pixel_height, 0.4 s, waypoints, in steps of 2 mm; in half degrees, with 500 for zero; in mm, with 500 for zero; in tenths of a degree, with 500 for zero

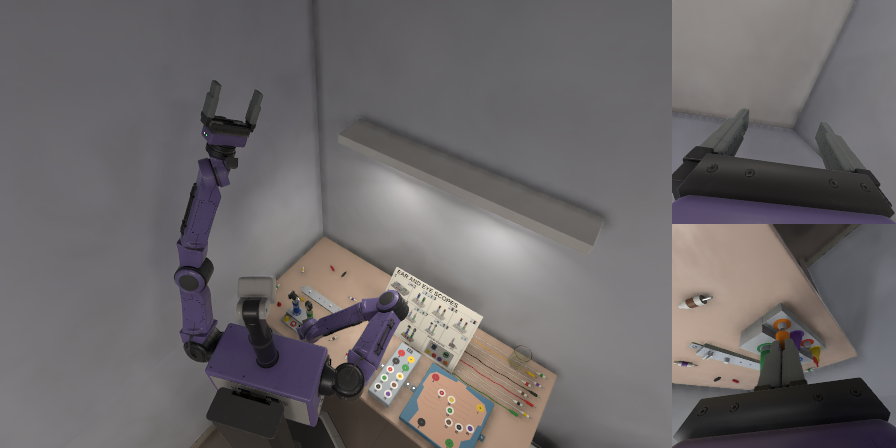R -138 1508 792, -19 86 48, -93 0 -37, 6. L -222 417 794, 40 -87 27, 70 48 52, 94. Base. Camera 1577, -1 73 68, 100 1 0

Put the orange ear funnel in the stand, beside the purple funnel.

R305329033501500501501 L237092580 B500500500
